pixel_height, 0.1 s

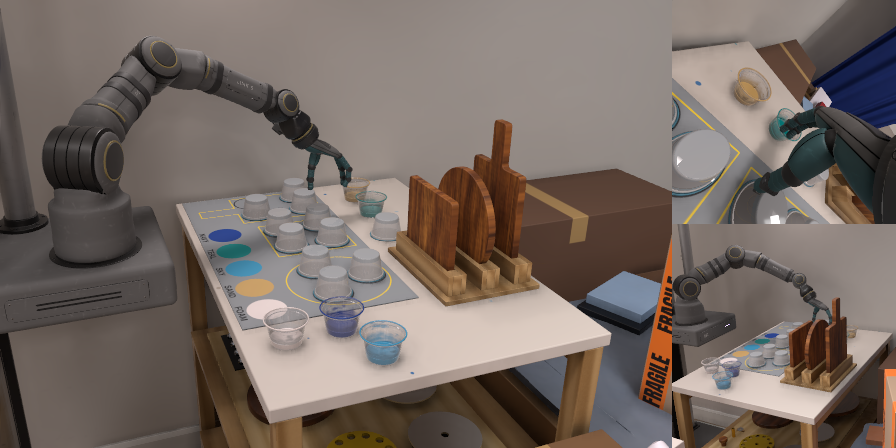R -18 533 1528, 2 100 -6, 95 -1 32, 68, tips 13 -1 105, 20 80 106, 6 80 106. Base. Camera 616, 0 38 92, 100 0 0

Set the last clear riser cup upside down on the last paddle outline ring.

R352189082500499500501t500501500i500500499m500501500 B500500500
